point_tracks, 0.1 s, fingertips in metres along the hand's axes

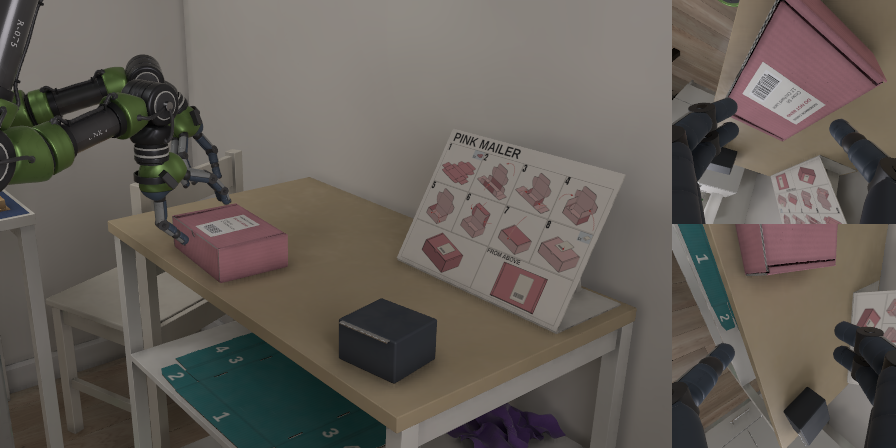R -246 -14 1507, 52 62 58, 66 -73 18, 87, tips 0 -53 146, 12 51 147, -12 51 147. L -284 -104 1748, 33 94 4, 46 -20 87, 80, tips 0 49 146, 12 -48 147, -12 -48 147. Base. Camera 1481, 0 -94 -35
0: (158.5, 172.0, 1.437)
1: (180.4, 236.5, 1.497)
2: (220.8, 194.3, 1.516)
3 thumb: (0.000, -0.053, 0.146)
4 index: (0.012, 0.051, 0.147)
5 middle: (-0.012, 0.051, 0.147)
10: (182.5, 120.6, 1.744)
11: (215.3, 170.7, 1.792)
12: (187.2, 177.6, 1.705)
13 thumb: (0.000, 0.049, 0.146)
14 index: (0.012, -0.048, 0.147)
15 middle: (-0.012, -0.048, 0.147)
base: (0.000, 0.000, 0.000)

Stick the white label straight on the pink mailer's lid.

0: (158.7, 172.0, 1.437)
1: (178.0, 239.1, 1.496)
2: (223.5, 191.8, 1.518)
3 thumb: (0.000, -0.059, 0.146)
4 index: (0.012, 0.058, 0.147)
5 middle: (-0.012, 0.058, 0.147)
10: (177.1, 107.4, 1.779)
11: (207.3, 157.7, 1.844)
12: (180.0, 163.6, 1.733)
13 thumb: (0.000, 0.059, 0.146)
14 index: (0.012, -0.058, 0.147)
15 middle: (-0.012, -0.058, 0.147)
